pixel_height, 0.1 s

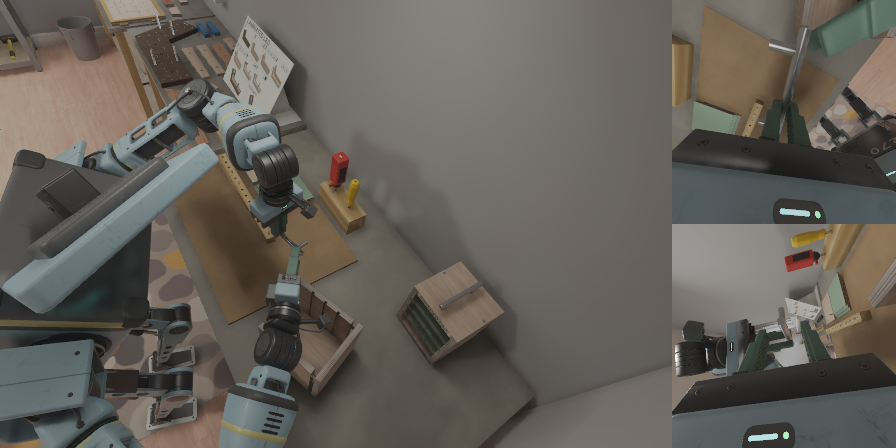R -19 686 413, 9 2 100, 0 100 -2, 45. L -65 681 489, 0 100 0, -71 0 -70, 11. Base. Camera 944, 9 79 60, 99 -11 0

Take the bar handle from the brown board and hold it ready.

R295251257500500500500 L277229264500500500489 B500500500
